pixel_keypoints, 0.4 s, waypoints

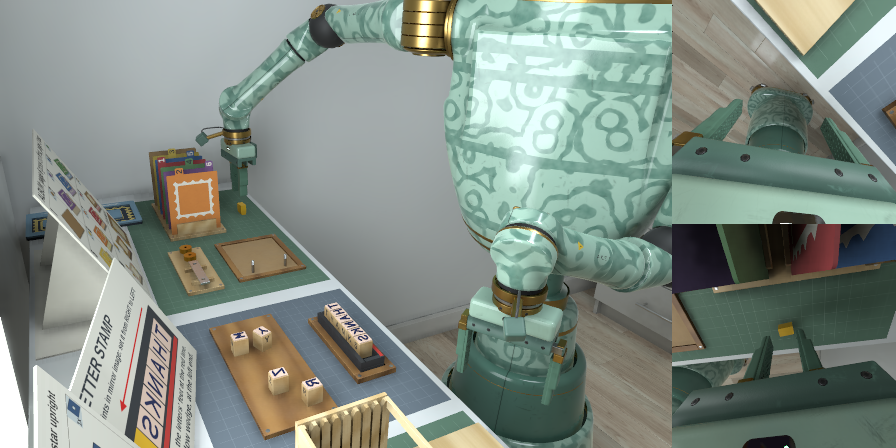R -243 -89 1392, -2 92 39, -53 -34 78, 33. L 236 216 777, -2 92 39, -84 -23 49, 110. Base. Camera 1315, 2 -92 -39

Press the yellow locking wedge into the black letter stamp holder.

R400376499408450499398441499 L678617500 B500500500
